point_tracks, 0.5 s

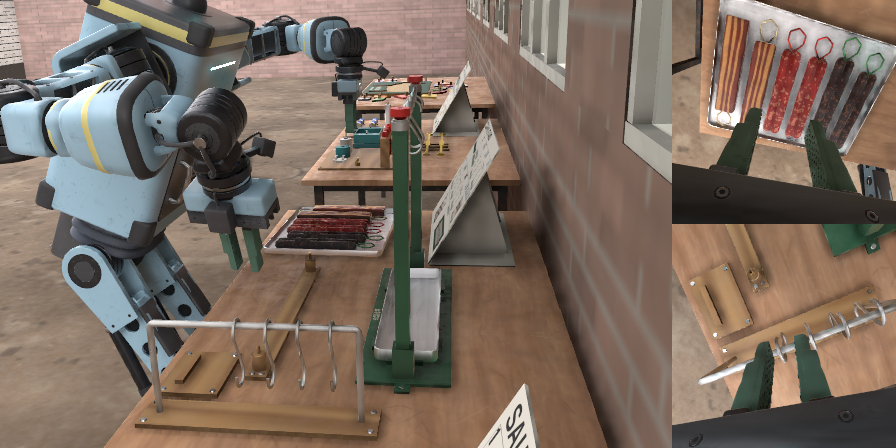R -123 49 1005, 12 81 57, 95 7 -31, 20. L 39 -248 1868, 4 95 30, -15 30 -94, 40. Base. Camera 576, -4 -96 -29
0: (226.9, 185.2, 0.936)
1: (231.8, 257.8, 1.011)
2: (258.5, 260.4, 0.999)
10: (348.8, 77.4, 1.833)
11: (348.7, 127.4, 1.840)
12: (351.8, 123.2, 1.897)
base: (0.000, 0.000, 0.000)

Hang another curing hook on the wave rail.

0: (207.9, 243.8, 0.909)
1: (210.6, 313.4, 0.984)
2: (239.6, 314.2, 0.978)
10: (348.9, 77.5, 1.833)
11: (348.8, 127.4, 1.840)
12: (351.9, 123.2, 1.897)
